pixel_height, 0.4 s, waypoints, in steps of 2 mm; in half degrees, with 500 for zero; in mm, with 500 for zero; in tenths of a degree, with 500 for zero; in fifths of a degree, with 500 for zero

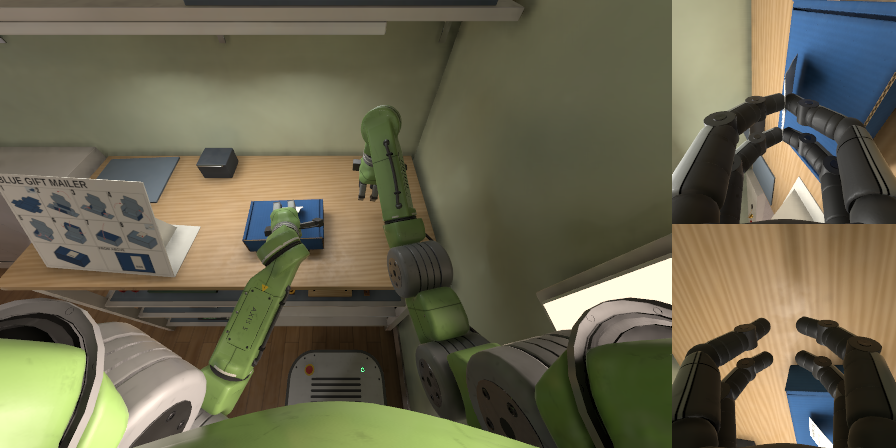R 98 526 495, 0 98 18, -9 18 -98, 23, tips 18 -20 147, 18 19 146, -18 19 147, -18 -19 146. L -140 514 395, -17 56 81, 12 83 -55, 0, tips 19 6 146, 18 -6 146, -18 -7 146, -18 5 146. Base. Head 0 55. Camera 1531, 0 82 57, 100 0 0

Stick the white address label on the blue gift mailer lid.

R366190503i500500500m500500500r500499500 L287212508500500500500t500493497i500511495m500511495r500488495 B500500500
